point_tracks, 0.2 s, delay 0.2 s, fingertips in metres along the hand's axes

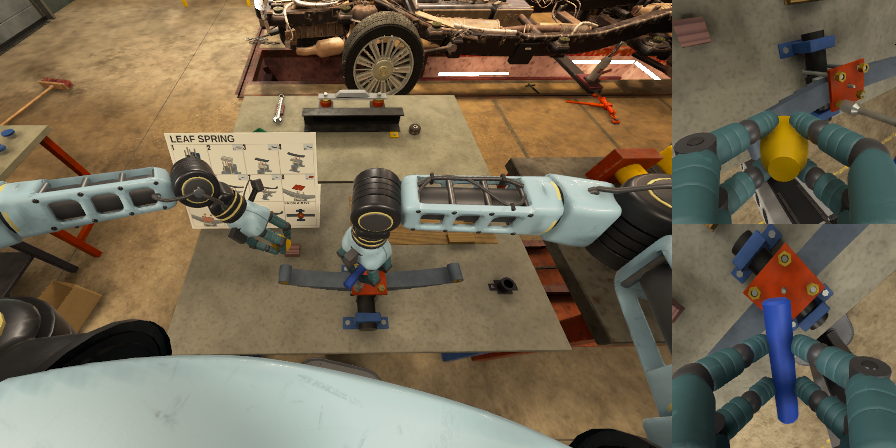R 55 89 526, 1 54 84, 71 59 -38, 12, tips 19 -16 130, 19 12 131, -19 15 130, -19 -13 130. L -126 43 574, 47 50 72, 86 -9 -50, 7, tips 18 11 130, 19 -12 129, -19 -11 130, -19 11 129. Base. Head 12 57. Camera 774, 0 -54 -84
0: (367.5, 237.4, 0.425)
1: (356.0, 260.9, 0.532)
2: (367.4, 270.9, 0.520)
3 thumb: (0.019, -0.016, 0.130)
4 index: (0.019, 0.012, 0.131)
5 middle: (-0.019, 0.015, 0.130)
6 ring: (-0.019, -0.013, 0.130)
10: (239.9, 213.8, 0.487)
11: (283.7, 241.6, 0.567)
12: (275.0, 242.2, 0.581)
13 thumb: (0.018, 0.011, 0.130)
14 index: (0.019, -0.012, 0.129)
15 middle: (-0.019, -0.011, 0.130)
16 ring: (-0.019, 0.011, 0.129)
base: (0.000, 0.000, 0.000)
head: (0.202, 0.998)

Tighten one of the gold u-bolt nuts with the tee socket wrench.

0: (366.9, 239.9, 0.430)
1: (360.2, 263.1, 0.536)
2: (362.1, 272.2, 0.525)
3 thumb: (0.020, 0.012, 0.116)
4 index: (0.018, -0.025, 0.104)
5 middle: (-0.020, -0.026, 0.100)
6 ring: (-0.020, 0.023, 0.105)
10: (240.0, 213.8, 0.487)
11: (282.7, 241.7, 0.569)
12: (276.1, 242.1, 0.579)
13 thumb: (0.016, -0.012, 0.118)
14 index: (0.023, 0.024, 0.104)
15 middle: (-0.015, 0.025, 0.104)
16 ring: (-0.016, -0.025, 0.102)
head: (0.199, 0.998)
